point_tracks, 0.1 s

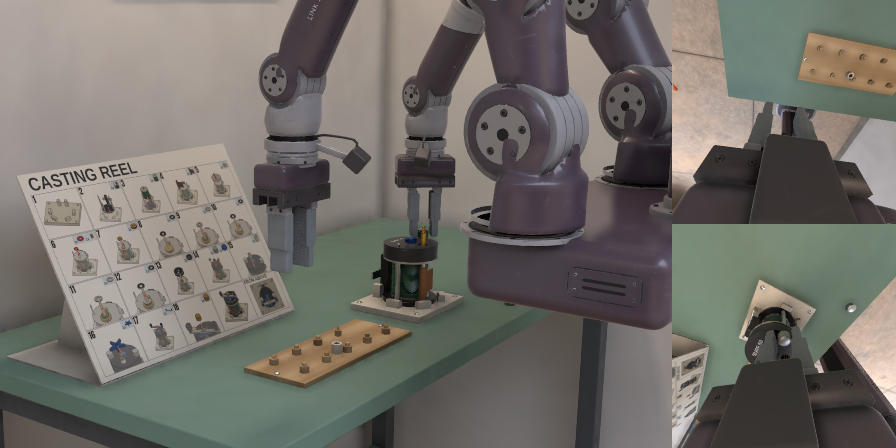R 147 7 1743, -1 98 20, 100 0 5, 23. L -55 44 1294, -1 98 21, 59 -16 79, 32. Base. Camera 1348, 1 -98 -21
0: (424.1, 156.4, 1.719)
1: (409.7, 227.3, 1.742)
2: (435.1, 227.2, 1.744)
10: (291.4, 162.8, 1.269)
11: (303.8, 254.3, 1.314)
12: (278.1, 262.1, 1.273)
base: (0.000, 0.000, 0.000)

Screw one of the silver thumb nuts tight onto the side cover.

0: (424.1, 156.4, 1.719)
1: (411.7, 228.6, 1.732)
2: (432.3, 226.0, 1.754)
10: (291.4, 162.7, 1.269)
11: (303.9, 254.3, 1.314)
12: (278.2, 262.1, 1.273)
